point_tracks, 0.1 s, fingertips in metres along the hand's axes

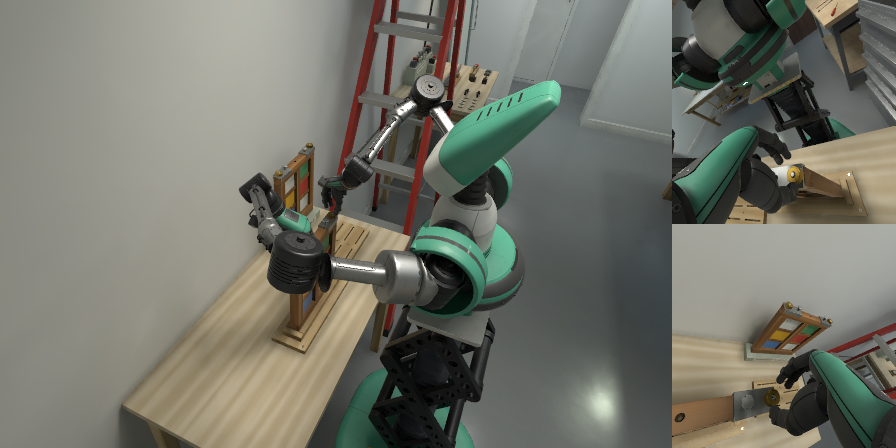R -11 -51 1350, -6 78 62, -48 -57 67, 32, tips 15 23 125, 24 70 126, 6 70 125, -10 41 66, -21 40 59. L -108 80 1180, -6 78 62, -100 -7 0, 33, tips 15 -23 124, 23 -71 126, 6 -71 125, -10 -41 66, -22 -39 60. Base. Camera 1158, 5 -78 -62
0: (333.7, 173.8, 1.275)
1: (335.5, 211.1, 1.332)
2: (327.5, 202.2, 1.367)
3 thumb: (0.015, 0.023, 0.125)
4 index: (0.024, 0.070, 0.126)
5 middle: (0.006, 0.070, 0.125)
6 ring: (-0.010, 0.041, 0.066)
7 little: (-0.021, 0.040, 0.059)
10: (295.6, 217.6, 1.105)
11: (285.9, 251.4, 1.180)
12: (305.2, 252.9, 1.180)
13 thumb: (0.015, -0.023, 0.124)
14 index: (0.023, -0.071, 0.126)
15 middle: (0.006, -0.071, 0.125)
16 ring: (-0.010, -0.041, 0.066)
17 little: (-0.022, -0.039, 0.060)
base: (0.000, 0.000, 0.000)

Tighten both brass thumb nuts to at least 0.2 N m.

0: (334.1, 174.0, 1.275)
1: (336.4, 211.0, 1.334)
2: (326.9, 202.5, 1.366)
10: (295.6, 217.7, 1.104)
11: (286.0, 252.1, 1.177)
12: (305.3, 251.9, 1.182)
16 ring: (-0.010, -0.040, 0.065)
17 little: (-0.021, -0.039, 0.060)
